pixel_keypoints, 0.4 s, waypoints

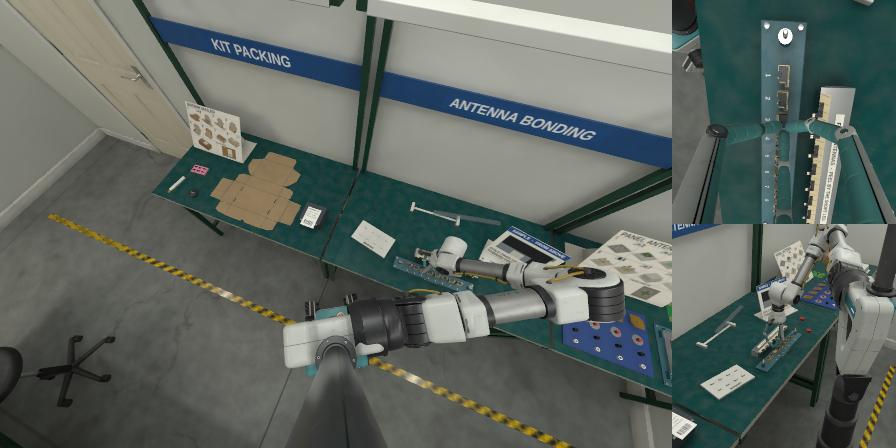R 442 216 1105, 1 42 91, 75 -60 27, 3, tips 0 -9 199, 7 4 199, -6 3 198. Base. Camera 1160, -1 -42 -91

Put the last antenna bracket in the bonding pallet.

R598558507588568508589566505t500501499i499499499m500500500 B500500500
